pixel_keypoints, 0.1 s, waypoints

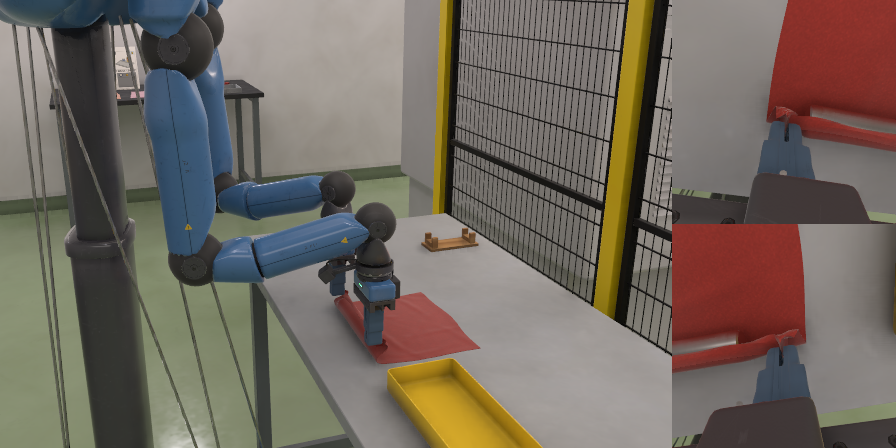R 69 210 1372, 0 95 32, 29 31 -91, 2. L 3 139 1587, 0 95 32, 29 31 -91, 2. Base. Camera 687, -1 -95 -32

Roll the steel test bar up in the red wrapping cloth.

R549588509547673507550678511 L510527508511606509509602506 B500499500
